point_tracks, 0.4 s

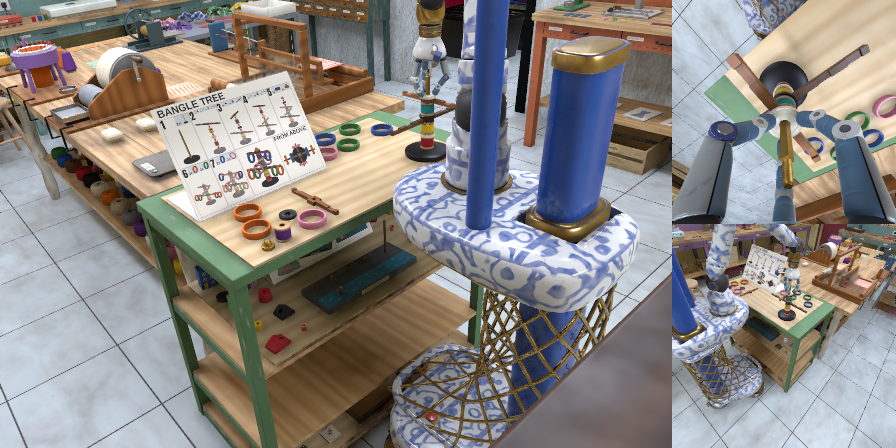R 261 -380 1581, 6 86 51, -91 -17 39, 29, tips 0 -19 146, 22 12 147, -20 12 147. Base. Camera 1560, -7 -86 -51
0: (428.5, 45.5, 1.520)
1: (435.8, 89.5, 1.571)
2: (419.0, 88.1, 1.590)
3: (0.000, -0.019, 0.146)
4: (0.022, 0.012, 0.147)
5: (-0.020, 0.012, 0.147)
base: (0.000, 0.000, 0.000)

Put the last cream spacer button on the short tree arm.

0: (428.6, 45.7, 1.520)
1: (436.9, 89.7, 1.570)
2: (418.1, 88.3, 1.591)
3: (0.000, -0.029, 0.146)
4: (0.025, 0.015, 0.146)
5: (-0.025, 0.015, 0.145)
